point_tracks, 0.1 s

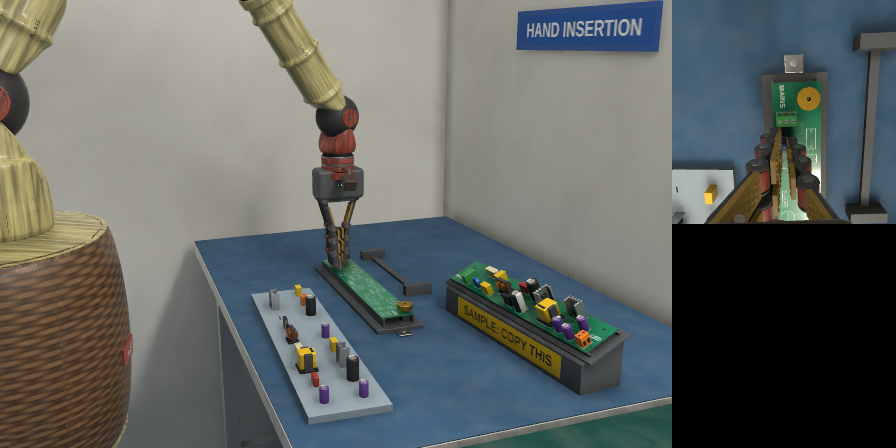R 5 65 1394, 1 97 24, 95 -9 30, 5. Base. Camera 466, -2 -97 -25
0: (337.0, 196.8, 1.364)
1: (331.7, 256.6, 1.390)
2: (343.5, 255.3, 1.397)
base: (0.000, 0.000, 0.000)

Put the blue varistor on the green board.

0: (337.3, 197.7, 1.365)
1: (333.0, 257.4, 1.391)
2: (342.7, 256.3, 1.397)
